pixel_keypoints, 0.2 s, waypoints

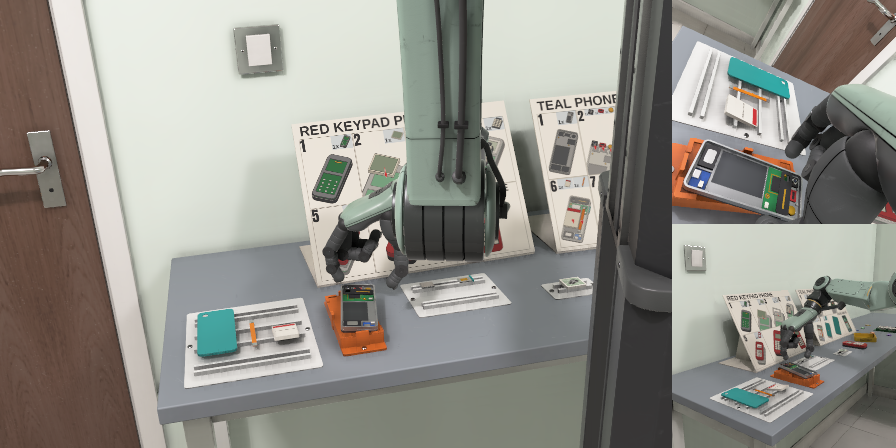R 46 85 1080, -4 94 33, -98 -10 17, 43, tips 19 13 144, 19 99 145, 8 52 90, -13 48 79. Base. Camera 1350, -6 -93 -37

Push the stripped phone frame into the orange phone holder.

R527472502543582504504578498t499501500i500499500m500500500r500500500 B500500500
